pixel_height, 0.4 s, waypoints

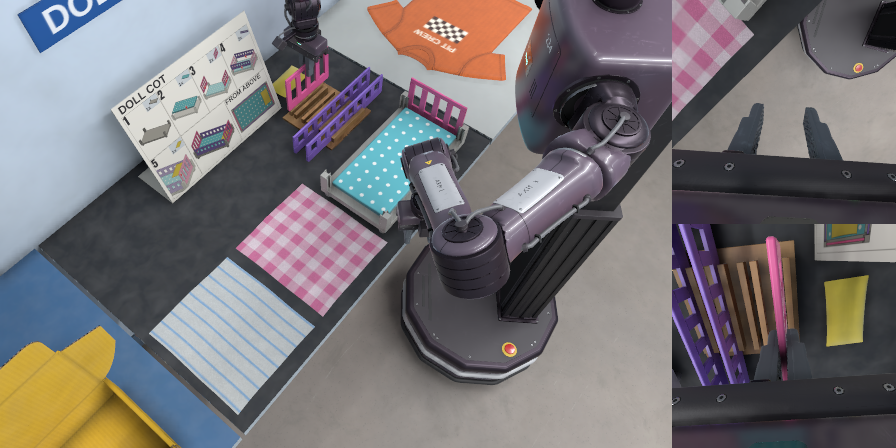R -74 1069 1115, 0 100 0, -77 0 63, 6. L 187 1065 599, 0 100 0, 100 0 7, 40. Base. Camera 1203, 0 86 51, 100 0 0

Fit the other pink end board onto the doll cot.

R310063191500481500494 L418236138500500500500 B500500500
